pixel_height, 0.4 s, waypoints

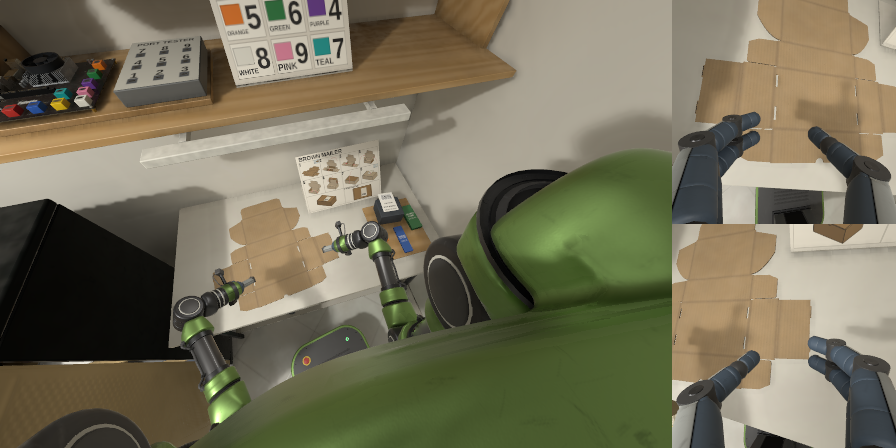R -10 847 406, -37 85 37, 85 15 50, 53, tips 0 -35 145, 12 34 147, -12 34 147. L -355 848 245, -5 85 52, 93 -15 34, 52, tips 0 35 145, 12 -34 147, -12 -34 147. Base. Head -25 59. Camera 1003, 0 86 51, 100 0 0

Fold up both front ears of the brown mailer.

R332243156500500500501t500500500i500500500m500500500 L241282155500500500501t500500500i500500500m500500500 B550577470
